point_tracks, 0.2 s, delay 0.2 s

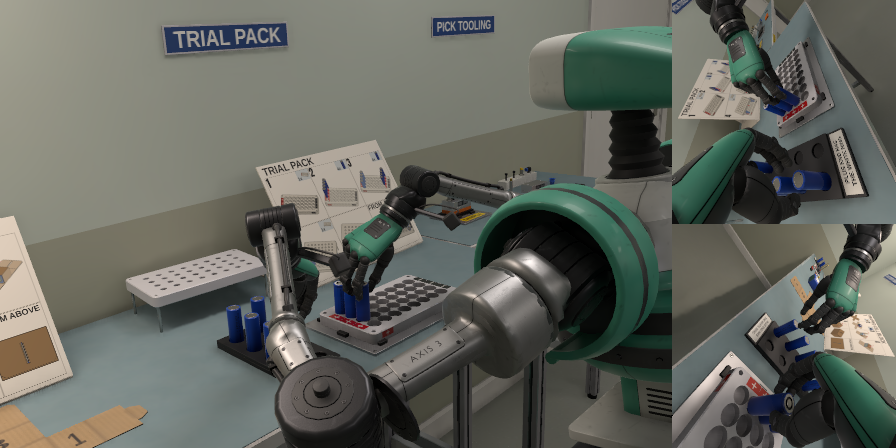R 50 119 1183, -18 86 47, -72 21 -66, 19, tips 16 31 124, 24 65 125, 6 65 125, -10 43 56, -22 42 51. L -73 152 1036, -23 89 39, -41 27 -87, 32, tips 15 -23 124, 24 -70 125, 6 -70 125, -10 -40 66, -21 -39 59. Base. Camera 529, -6 -96 -27
0: (376.2, 231.8, 1.126)
1: (369.7, 284.9, 1.196)
2: (355.0, 290.7, 1.170)
3: (0.016, 0.031, 0.124)
4: (0.024, 0.065, 0.125)
5: (0.006, 0.065, 0.125)
6: (-0.010, 0.043, 0.056)
7: (-0.022, 0.042, 0.051)
10: (305.1, 252.1, 0.990)
11: (281.8, 324.2, 1.014)
12: (296.9, 311.2, 1.059)
13: (0.015, -0.023, 0.124)
14: (0.024, -0.070, 0.125)
15: (0.006, -0.070, 0.125)
16: (-0.010, -0.040, 0.066)
17: (-0.021, -0.039, 0.059)
base: (0.000, 0.000, 0.000)

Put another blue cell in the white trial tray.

0: (376.4, 236.9, 1.128)
1: (367.0, 290.6, 1.193)
2: (357.9, 294.3, 1.177)
3: (0.017, 0.047, 0.118)
4: (0.023, 0.056, 0.123)
5: (0.005, 0.057, 0.122)
7: (-0.022, 0.041, 0.051)
10: (305.2, 252.1, 0.990)
11: (281.9, 324.1, 1.014)
12: (297.1, 311.1, 1.059)
13: (0.015, -0.024, 0.124)
15: (0.006, -0.069, 0.125)
